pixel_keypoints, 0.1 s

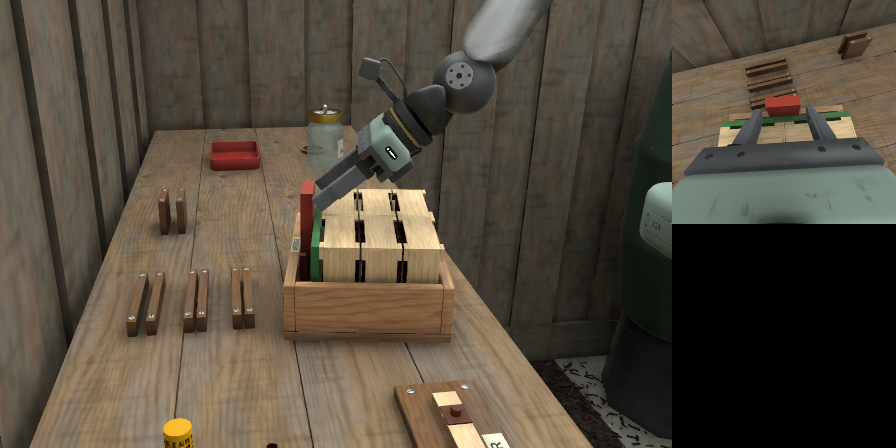R -15 -45 869, -77 58 26, 2 -38 93, 62. Camera 437, 1 -93 -37

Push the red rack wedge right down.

R564349494496456497497427497
